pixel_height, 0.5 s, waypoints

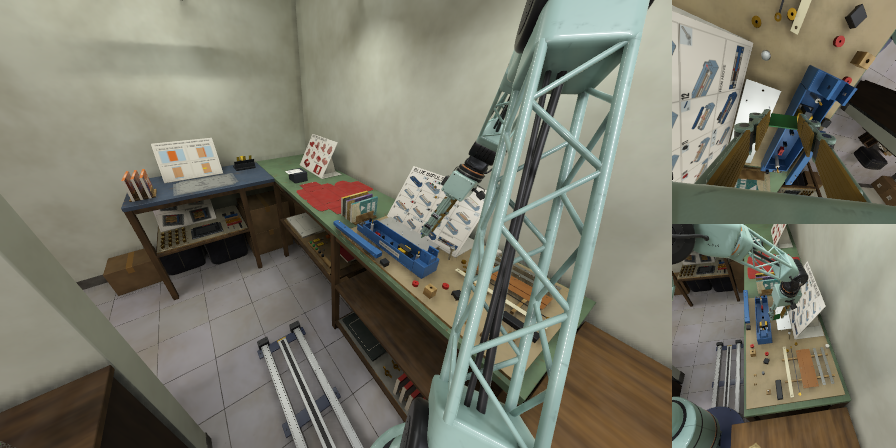R 383 497 774, -33 94 6, -66 -18 -73, 55. Base. Camera 648, 0 53 85, 100 0 0

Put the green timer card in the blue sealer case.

R413223143509435497492 B500500500
